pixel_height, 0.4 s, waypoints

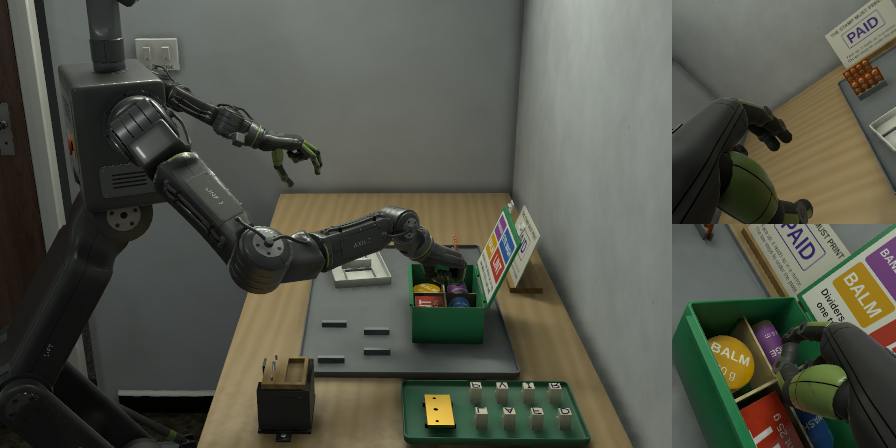R 201 720 1491, 9 99 6, 83 -11 55, 0, tips 33 78 95, 29 110 121, 5 40 64, -10 38 59, -22 37 55. L -92 602 1933, 42 91 2, -91 42 -5, 58, tips 15 -10 124, 24 -83 125, 6 -83 125, -10 -40 66, -21 -39 60. Base. Camera 778, -1 35 94, 100 2 0

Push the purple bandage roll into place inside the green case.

R440296051500500500500t500500500i500500500m500500500r500500500l500500500 L302174176t500501500i500500500m500500500r500500500l500500499
